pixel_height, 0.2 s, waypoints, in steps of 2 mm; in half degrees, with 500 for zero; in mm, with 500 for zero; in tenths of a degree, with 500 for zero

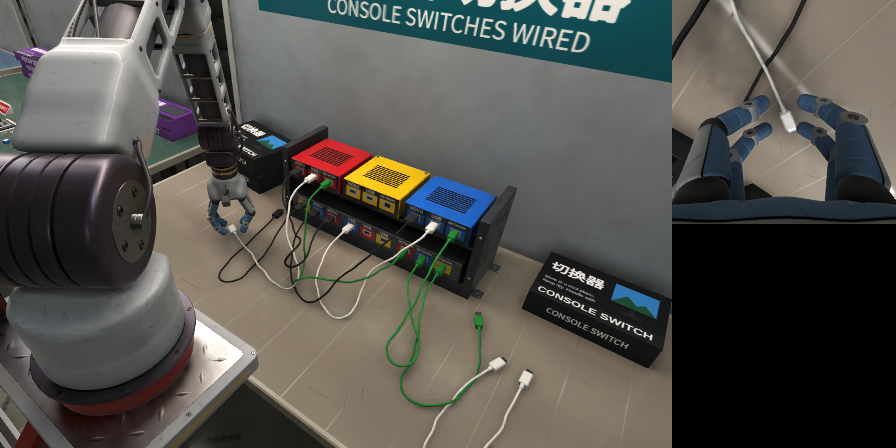R -251 643 861, 0 100 0, -98 0 -21, 30, tips 18 -23 146, 18 23 146, -18 23 146, -18 -23 146. Base. Camera 1481, 1 59 80, 100 -2 0

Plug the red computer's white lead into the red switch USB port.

R232224418500488500493t500501500i500499500m500499500r500501500 B500500500
